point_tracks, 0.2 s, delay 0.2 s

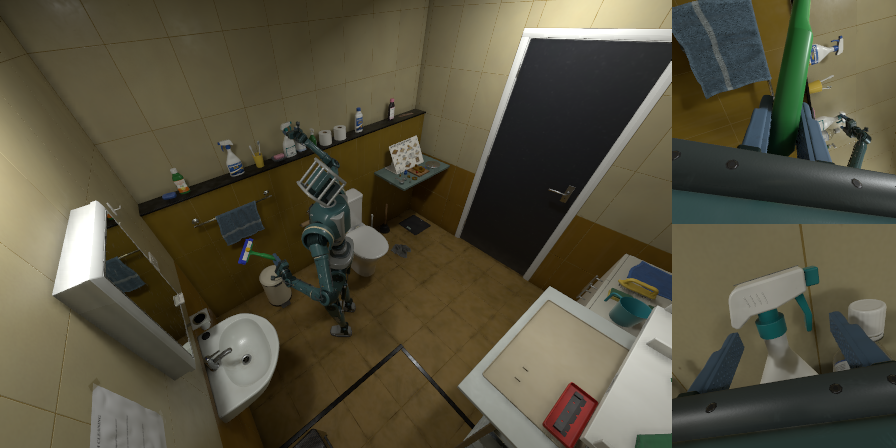R -363 -731 1958, -57 -51 64, 82 -42 39, 88. L -405 214 1637, -61 -69 40, 43 -71 -56, 23. Base. Camera 1374, -7 -75 -66
0: (295.7, 133.8, 1.881)
1: (282.3, 131.4, 1.937)
2: (294.7, 127.5, 1.979)
10: (282.6, 269.8, 1.589)
11: (274.0, 253.7, 1.625)
12: (272.0, 257.9, 1.649)
base: (0.000, 0.000, 0.000)

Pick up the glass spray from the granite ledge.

0: (292.8, 132.4, 1.913)
1: (279.7, 130.0, 1.969)
2: (291.9, 126.2, 2.011)
10: (282.6, 269.8, 1.589)
11: (273.5, 254.8, 1.631)
12: (272.5, 256.8, 1.642)
